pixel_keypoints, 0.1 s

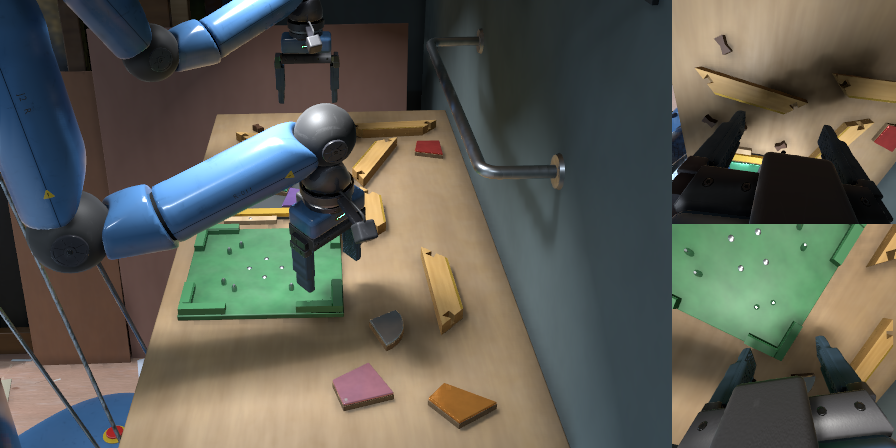R -10 57 1070, 2 74 68, 73 -47 50, 78. L -56 -257 1521, 1 86 51, 100 -2 1, 94. Base. Camera 668, -1 -86 -51

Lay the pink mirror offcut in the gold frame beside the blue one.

R499492454473620453530572452 L469219500 B500500500
